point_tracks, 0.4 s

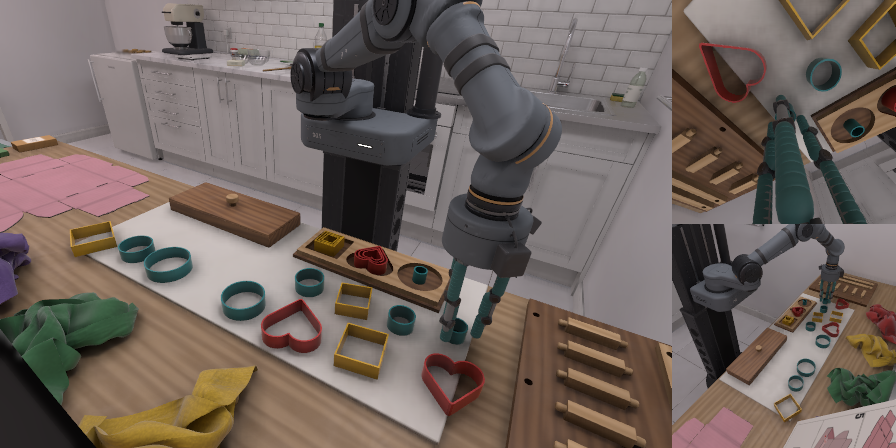R 186 152 554, -4 86 50, -94 -21 28, 42. Camera 437, 4 -86 -50
0: (475.2, 258.5, 0.494)
1: (477.8, 328.2, 0.546)
2: (436.2, 316.9, 0.563)

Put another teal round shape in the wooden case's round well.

0: (475.2, 258.9, 0.494)
1: (473.7, 327.4, 0.548)
2: (440.1, 318.2, 0.561)
